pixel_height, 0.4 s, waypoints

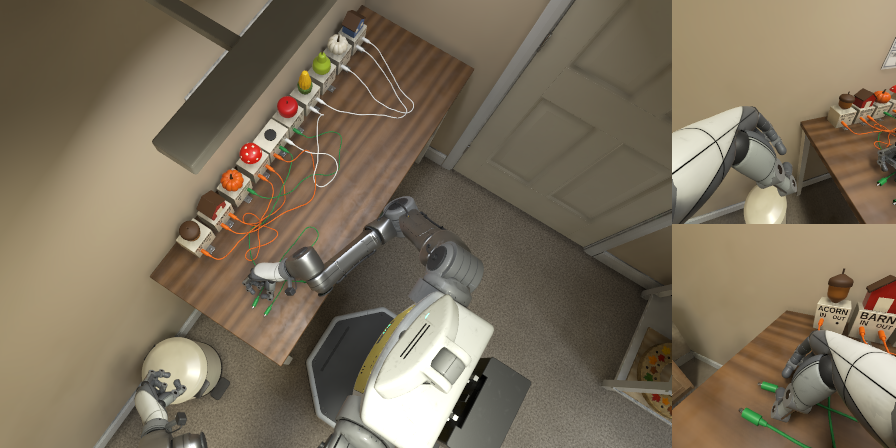R -157 1487 215, -22 84 -50, -91 0 41, 7, tips 17 34 122, 18 68 124, 6 47 80, -11 44 71. L -344 1310 -26, 29 84 46, 84 0 -54, 5, tips 17 -36 122, 18 -66 124, 7 -47 80, -11 -44 72. Base. Camera 1513, 5 96 29, 100 -6 0

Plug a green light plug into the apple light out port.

R255300002500499500504t499497500i499502500m500500500r500500499 L172378202500500500499t500500500i500501500m500500500r500500500 B500500500
